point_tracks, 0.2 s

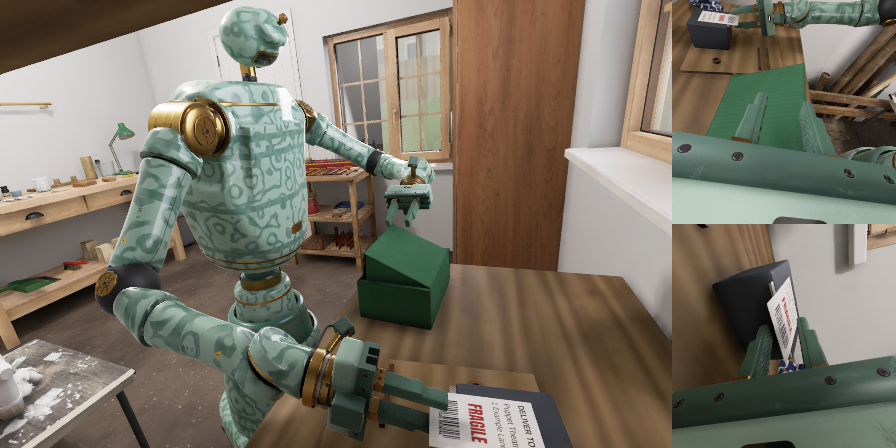R 114 219 389, 96 18 -23, 9 -93 -35, 30. L 149 -8 790, -39 63 -67, -87 -1 50, 37. Base. Camera 427, -11 -95 -30
0: (334.3, 381.3, 0.416)
1: (428.6, 425.6, 0.397)
2: (436.7, 394.5, 0.380)
10: (409.7, 190.9, 0.870)
11: (386.2, 219.5, 0.804)
12: (409.3, 219.6, 0.776)
base: (0.000, 0.000, 0.000)

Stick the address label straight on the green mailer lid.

0: (334.4, 381.9, 0.415)
1: (431.3, 417.6, 0.391)
2: (434.6, 404.9, 0.384)
10: (409.0, 183.1, 0.841)
11: (389.8, 220.4, 0.789)
12: (407.2, 221.2, 0.769)
